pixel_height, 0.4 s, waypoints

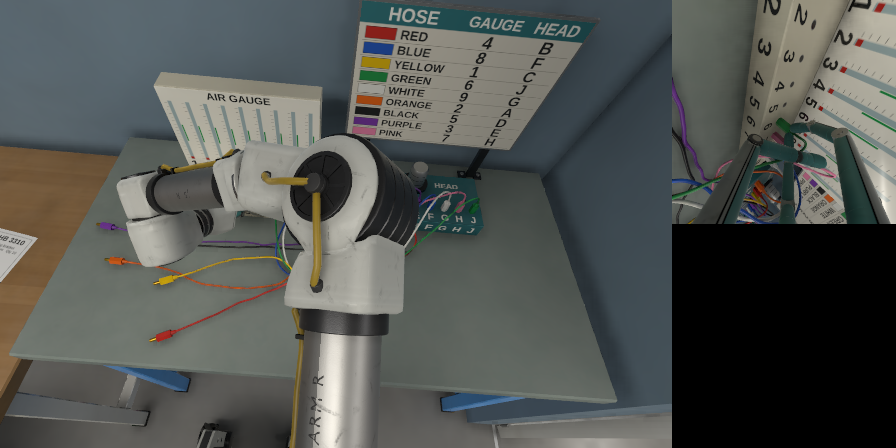R -140 627 479, 34 56 76, 23 -83 51, 44, tips 0 53 154, 6 14 199, -9 14 200. Base. Camera 692, 5 84 54, 100 -6 0

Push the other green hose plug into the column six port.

R260185077498500501488t500500500i486486494m515486494 B500501500
